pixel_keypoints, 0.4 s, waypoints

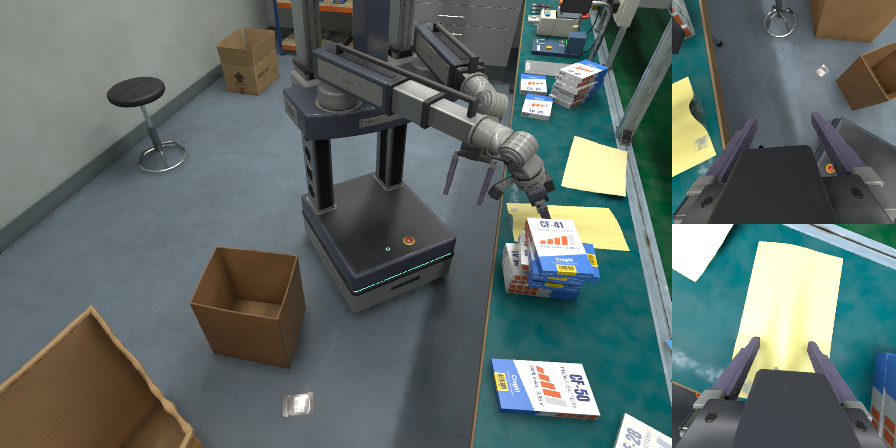R 521 -12 1029, 53 63 57, -4 69 -72, 70. L 341 -77 1107, -21 93 29, -87 -32 38, 80. Camera 1490, -4 -72 -69

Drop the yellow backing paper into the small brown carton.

R694444500702477493712506507 L639390500607448500644464500
